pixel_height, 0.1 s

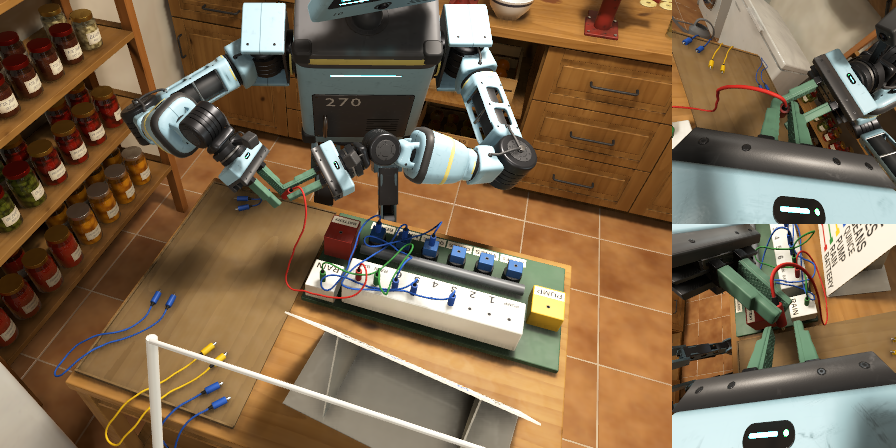R -116 798 821, 67 70 -23, -32 -1 -95, 28. L -87 777 814, -89 28 -35, -44 -47 76, 12. Base. Camera 1023, 1 73 68, 100 -1 0

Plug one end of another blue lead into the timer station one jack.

R266188230500498502500 L295187255498501498488 B500500500
